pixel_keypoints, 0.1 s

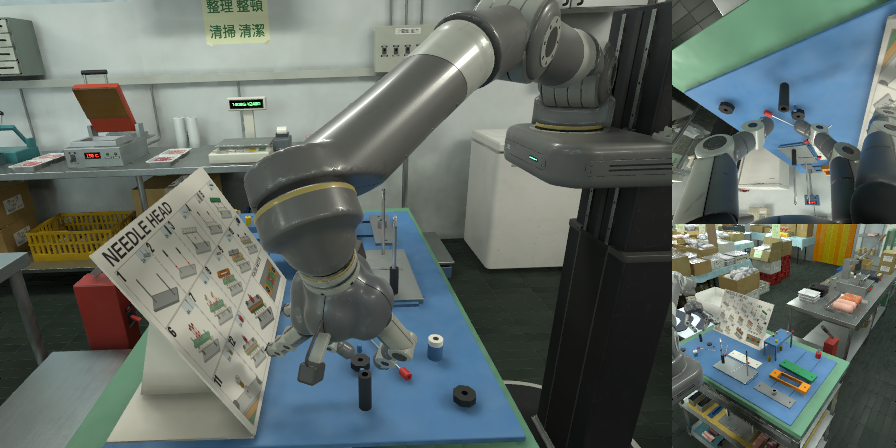R 35 167 556, 22 67 71, -91 -12 40, 27, tips 0 -26 176, 30 119 162, 0 24 178, -30 122 160. Base. Camera 458, -3 -94 -35

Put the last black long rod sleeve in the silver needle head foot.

R506634512544712509508697512t500500500i500506494m500500500r500504497 B500500500
